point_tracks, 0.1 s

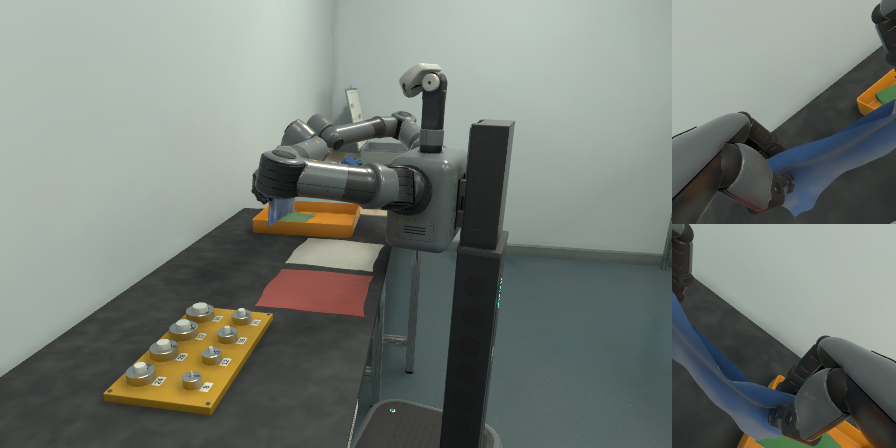R -162 -127 1664, -1 98 21, -99 -3 12, 0, tips 18 32 123, 24 47 124, 6 49 125, -12 45 119. L -196 -78 1487, 2 94 35, 97 7 -25, 0, tips 18 -45 120, 25 -60 125, 6 -59 123, -13 -56 121. Base. Camera 523, 2 -96 -28
0: (286.3, 148.9, 1.639)
1: (289.7, 185.1, 1.663)
2: (283.9, 184.9, 1.665)
3: (0.018, 0.032, 0.123)
4: (0.024, 0.047, 0.124)
5: (0.006, 0.049, 0.125)
6: (-0.012, 0.045, 0.119)
10: (267.1, 157.5, 1.446)
11: (272.8, 197.1, 1.485)
12: (266.5, 196.7, 1.490)
13: (0.018, -0.045, 0.120)
14: (0.025, -0.060, 0.125)
15: (0.006, -0.059, 0.123)
16: (-0.013, -0.056, 0.121)
base: (0.000, 0.000, 0.000)

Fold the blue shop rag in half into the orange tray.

0: (291.1, 147.9, 1.674)
1: (295.0, 183.3, 1.697)
2: (289.3, 183.3, 1.700)
3: (0.020, 0.057, 0.114)
4: (0.022, 0.033, 0.116)
5: (0.006, 0.040, 0.121)
10: (273.9, 156.0, 1.479)
11: (279.6, 194.7, 1.518)
12: (273.5, 194.4, 1.523)
13: (0.019, -0.058, 0.113)
14: (0.024, -0.046, 0.119)
15: (0.006, -0.056, 0.122)
16: (-0.013, -0.055, 0.121)
